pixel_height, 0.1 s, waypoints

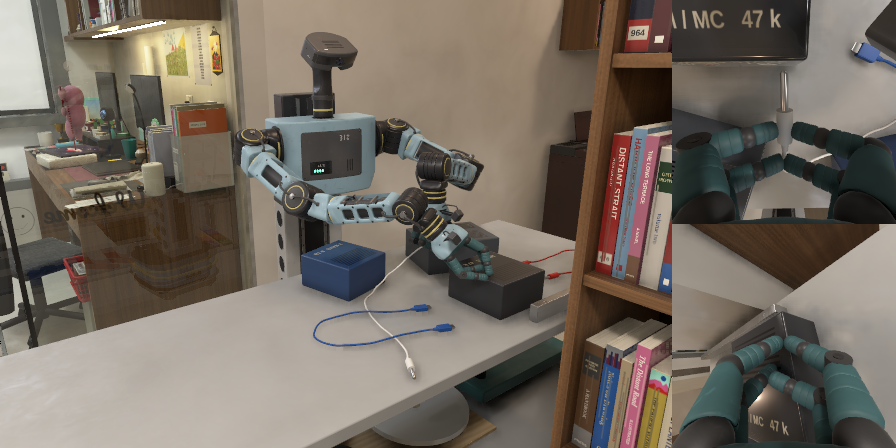R 320 466 1095, 72 66 -22, -69 67 -27, 0, tips 19 -8 131, 19 8 131, -19 -9 119, -19 -16 133. L 237 474 1247, 2 100 -4, -84 0 -55, 8, tips 19 13 108, 19 -12 108, -19 -6 109, -19 6 109. Base. Camera 559, -1 30 95, 100 2 0

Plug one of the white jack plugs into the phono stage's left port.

R482274086500501500500t500501500i500499499m500506504r500508497 L432270037499500500492t500495497i500507495m500509493r500491493 B500500500
